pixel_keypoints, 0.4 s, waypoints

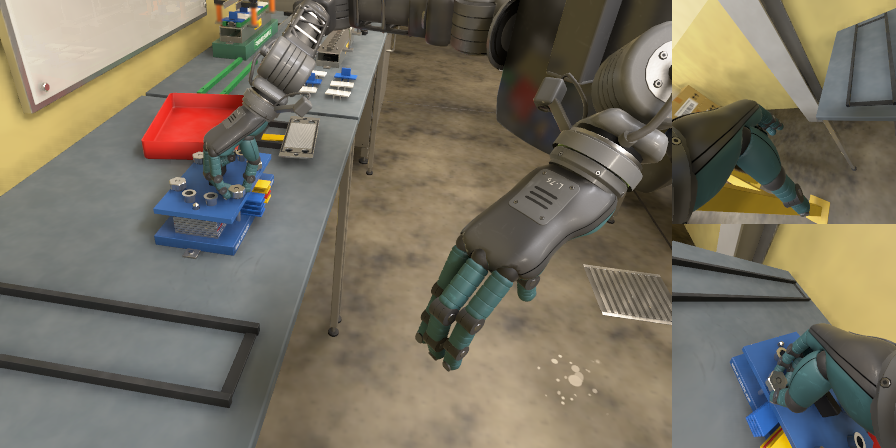R -178 -63 877, -5 83 56, -91 19 -36, 17, tips 16 24 124, 24 60 126, 6 53 123, -10 43 56. L 127 76 443, -6 83 56, 85 -26 46, 96, tips 15 12 123, 21 -106 124, 4 -106 125, -12 -107 122. Base. Camera 533, 5 -83 -56

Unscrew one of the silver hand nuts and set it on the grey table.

R395353504403446504396453503t505545479i495473488m500486492r500499501 L681453500690598500596665500 B500500500
